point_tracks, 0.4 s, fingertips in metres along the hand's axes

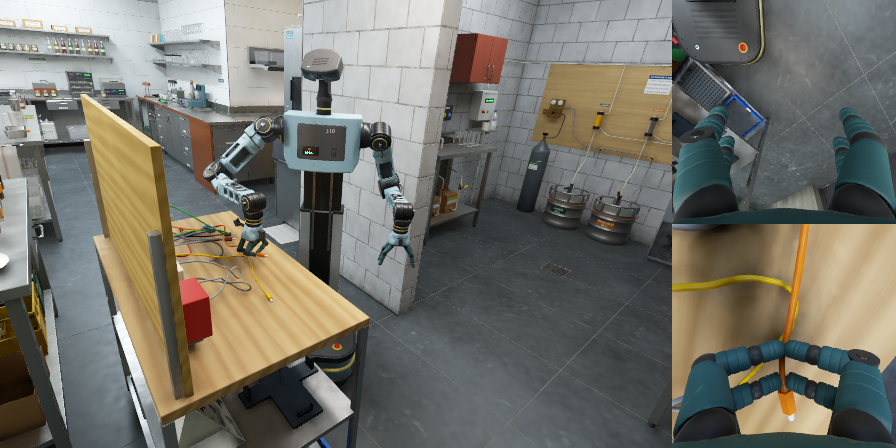R -317 120 1376, -13 90 42, 50 -31 81, 0, tips 19 -6 109, 19 7 109, -19 8 108, -19 -9 108. L 247 152 1491, -5 92 39, 100 7 -3, 112, tips 19 66 131, 19 -66 131, -19 -66 131, -19 66 131. Base. Camera 1540, 5 -92 -39
0: (252.1, 226.5, 1.325)
1: (249.3, 255.8, 1.368)
2: (252.9, 253.8, 1.384)
3 thumb: (0.019, -0.006, 0.109)
4 index: (0.019, 0.007, 0.109)
5 middle: (-0.019, 0.008, 0.108)
6 ring: (-0.019, -0.009, 0.108)
10: (398.7, 233.5, 1.444)
11: (411.4, 261.3, 1.489)
12: (379.1, 258.9, 1.493)
13 thumb: (0.019, 0.066, 0.131)
14 index: (0.019, -0.066, 0.131)
15 middle: (-0.019, -0.066, 0.131)
16 ring: (-0.019, 0.066, 0.131)
base: (0.000, 0.000, 0.000)

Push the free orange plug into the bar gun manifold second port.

0: (237.1, 203.3, 1.259)
1: (236.0, 235.3, 1.301)
2: (241.5, 234.2, 1.311)
3 thumb: (0.019, 0.007, 0.096)
4 index: (0.019, -0.013, 0.089)
5 middle: (-0.019, -0.011, 0.090)
6 ring: (-0.019, 0.011, 0.090)
10: (398.6, 233.4, 1.444)
11: (411.3, 261.2, 1.489)
12: (379.1, 258.8, 1.493)
